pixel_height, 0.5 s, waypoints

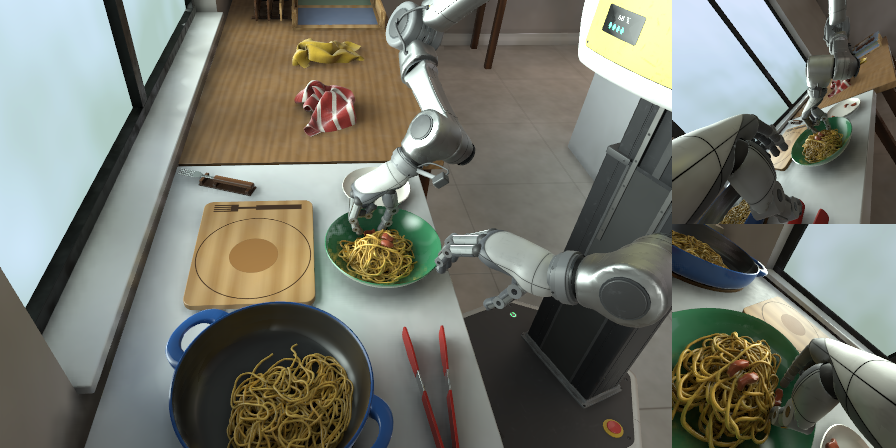R 81 673 768, -1 100 -1, -99 -1 -15, 18, tips 14 26 134, 17 72 135, 7 47 80, -11 43 71. L 215 548 511, -32 90 28, 67 43 -60, 69, tips 12 -8 134, 25 -94 135, 6 -94 135, -12 -94 131. Base. Camera 705, 1 65 76, 100 -2 0

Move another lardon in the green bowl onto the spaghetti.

R369228029500500499493t501506500i500497501m500500499r500500500 L471279157500500500500t500500500i500499500m500500500r500500500 B500500500
